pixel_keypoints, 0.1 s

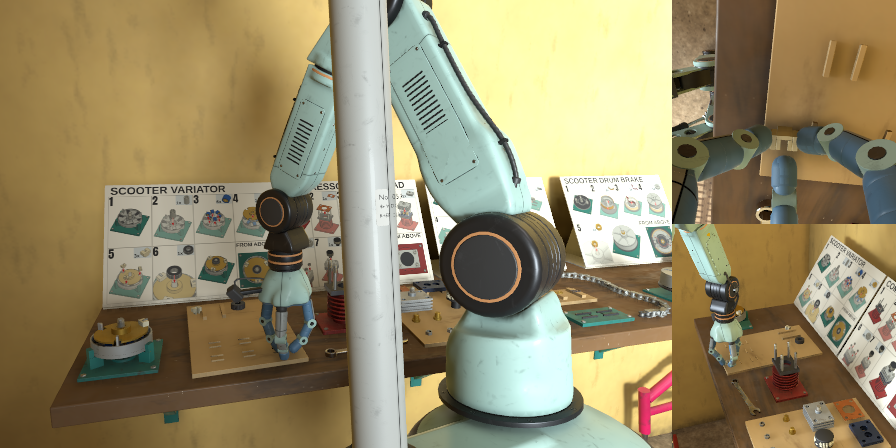R -89 220 848, -1 98 20, 7 -20 98, 16, tips 0 -18 146, 14 10 146, -11 7 144. Base. Camera 411, 1 -98 -20

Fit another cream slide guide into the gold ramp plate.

R449584499449683508450675490t500505498i496495498m501499499
